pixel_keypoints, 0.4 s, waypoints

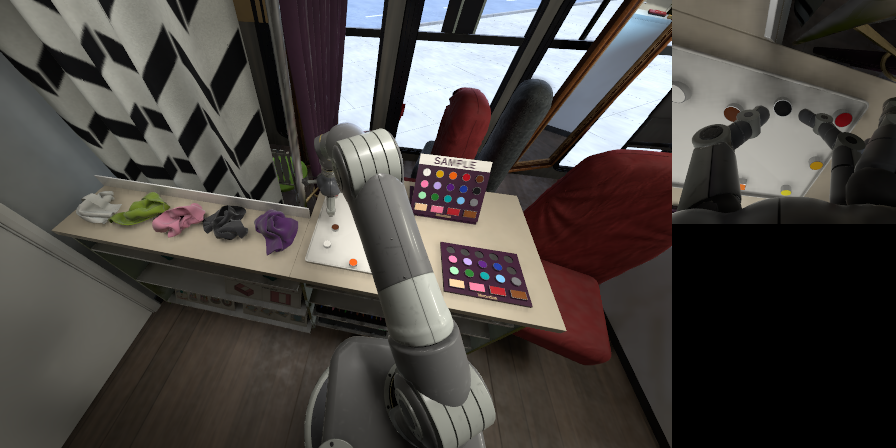R -20 -73 978, 0 61 79, -2 -79 61, 39, tips 0 -32 176, 30 124 157, 0 31 178, -30 125 157. Base. Camera 771, 0 -62 -78

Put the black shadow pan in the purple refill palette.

R495446519495487514494468521t500500500i500500501m500500500r500500501 B500500500
